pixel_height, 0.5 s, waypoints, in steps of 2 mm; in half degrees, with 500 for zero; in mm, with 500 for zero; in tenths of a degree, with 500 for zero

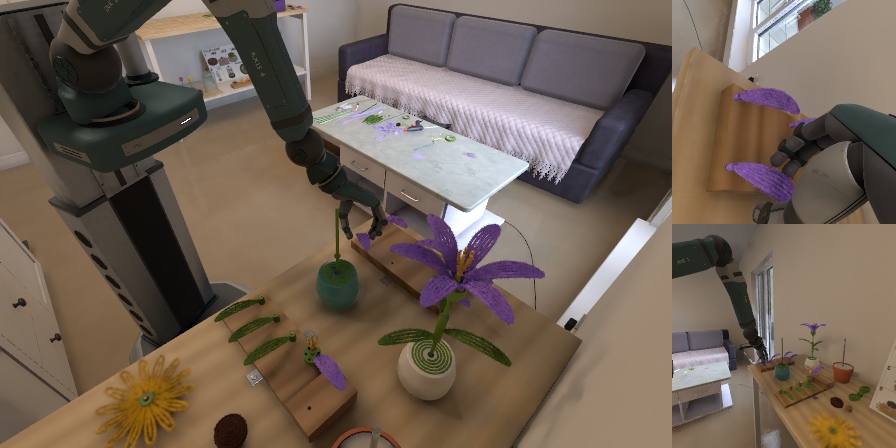R 53 536 573, 3 96 -27, 100 0 9, 36, tips 15 21 124, 24 72 125, 7 72 125. Base. Camera 1443, -1 66 75, 100 1 0

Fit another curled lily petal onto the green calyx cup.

R360233454500500500491t500505500i500496500m500495500 B500500500
